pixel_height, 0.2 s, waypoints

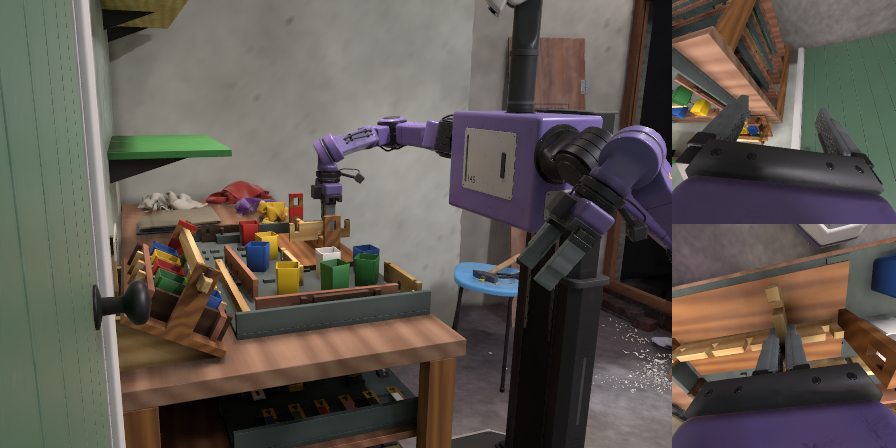R -19 366 1566, 0 100 1, 34 1 -94, 11. L 310 260 837, -57 82 5, -8 0 -100, 94. Base. Camera 470, 0 23 97, 100 -1 0

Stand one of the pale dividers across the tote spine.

R327231084500500500495 L537267210 B500500500
